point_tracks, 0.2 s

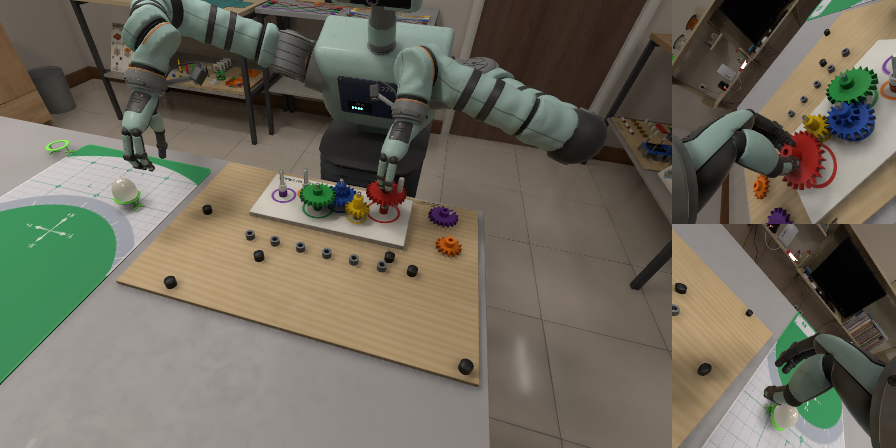R -330 -119 644, -3 74 67, -29 64 -71, 28, tips 13 19 105, 20 60 105, 5 60 105. L 97 -79 667, -3 73 68, 33 -63 70, 11, tips 12 -27 105, 20 -50 105, 5 -52 105. Base. Camera 482, 3 -74 -67
0: (129.3, 92.5, 0.563)
1: (161.8, 151.1, 0.662)
2: (144.2, 164.6, 0.627)
3: (0.013, 0.019, 0.105)
4: (0.020, 0.060, 0.105)
5: (0.005, 0.060, 0.105)
10: (395.6, 121.7, 0.586)
11: (388.2, 176.4, 0.678)
12: (384.5, 185.5, 0.656)
13: (0.012, -0.027, 0.105)
14: (0.020, -0.050, 0.105)
15: (0.005, -0.052, 0.105)
base: (0.000, 0.000, 0.000)

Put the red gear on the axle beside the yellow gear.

0: (129.3, 92.5, 0.563)
1: (161.8, 151.0, 0.662)
2: (144.2, 164.6, 0.627)
10: (395.5, 124.6, 0.590)
11: (387.5, 180.5, 0.678)
12: (385.1, 186.3, 0.664)
13: (0.013, -0.036, 0.102)
14: (0.019, -0.046, 0.104)
15: (0.005, -0.048, 0.104)
